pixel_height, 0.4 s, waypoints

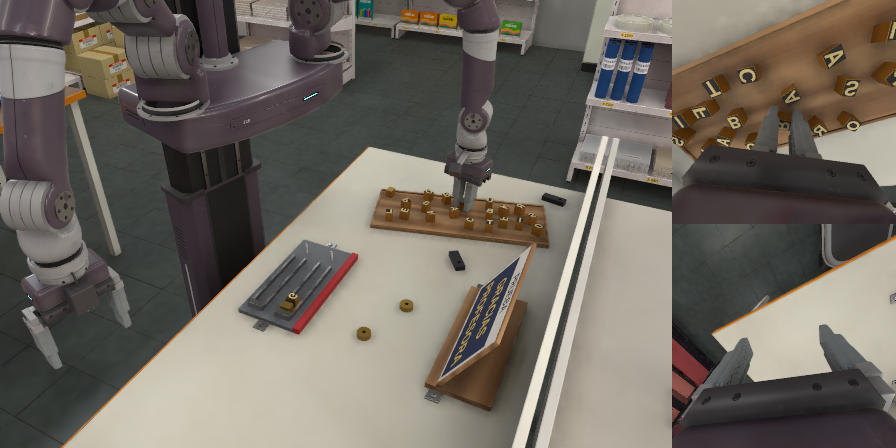R -360 578 567, 0 100 1, 69 -1 73, 94. L 290 717 1125, -1 100 0, -73 -1 68, 19. Base. Camera 751, -1 57 82, 100 2 0

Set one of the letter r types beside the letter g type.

R087335173 L462191067500504500481 B500500500
